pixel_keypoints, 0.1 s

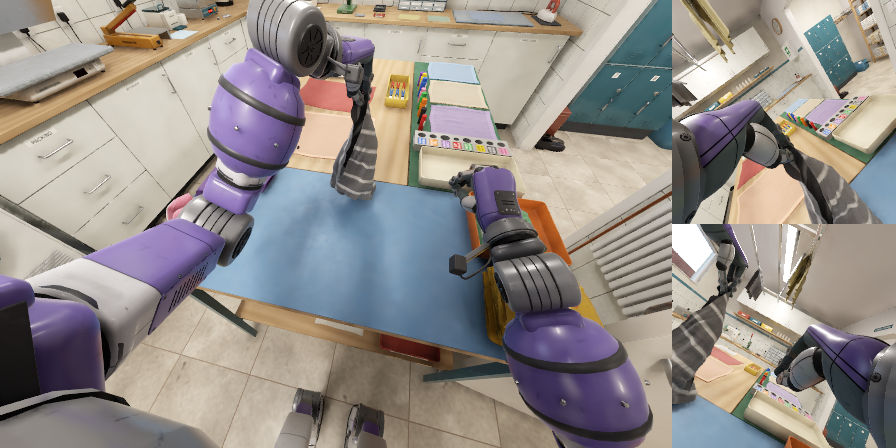R 244 -78 450, -2 -27 96, 7 -96 -27, 0, tips 14 43 124, 22 51 125, 4 50 125, -13 51 122. L 52 -256 451, 22 25 94, -48 87 -12, 0, tips 16 -40 125, 22 -54 127, 4 -51 125, -13 -47 122. Base. Camera 501, 0 -60 -80

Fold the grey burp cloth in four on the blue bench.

R642485562603493551603475561t501505499i500497499m500499500 L515216499t502478490i497518493m501507496r500500500 B500500500
